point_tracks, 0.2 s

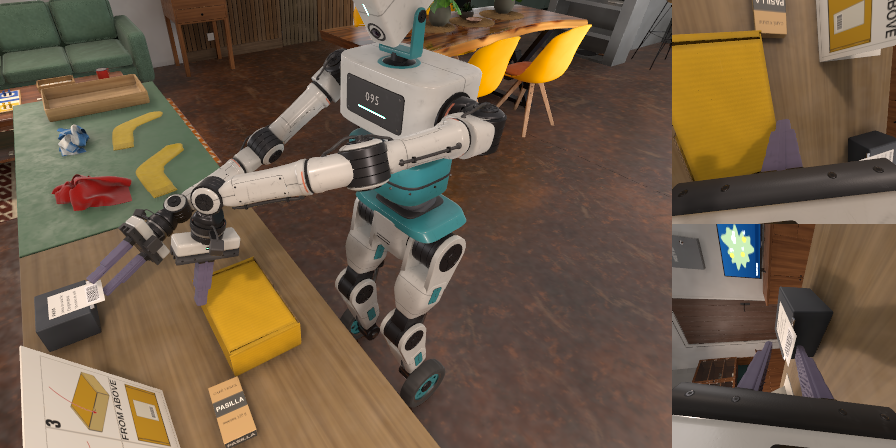R -555 141 1000, -53 70 -47, 24 66 71, 40. L -300 164 939, -23 85 48, -81 10 -57, 0. Base. Camera 818, 0 -79 -62
0: (138.1, 245.8, 1.057)
1: (91.7, 275.6, 0.978)
2: (107.9, 289.9, 1.021)
10: (204.2, 253.0, 0.882)
11: (195.3, 298.0, 0.933)
12: (204.3, 296.1, 0.945)
base: (0.000, 0.000, 0.000)

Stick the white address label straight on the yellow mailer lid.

0: (137.6, 245.3, 1.056)
1: (96.4, 279.8, 0.992)
2: (101.8, 284.6, 1.006)
10: (200.2, 264.6, 0.899)
11: (187.5, 308.9, 0.944)
12: (196.4, 307.5, 0.956)
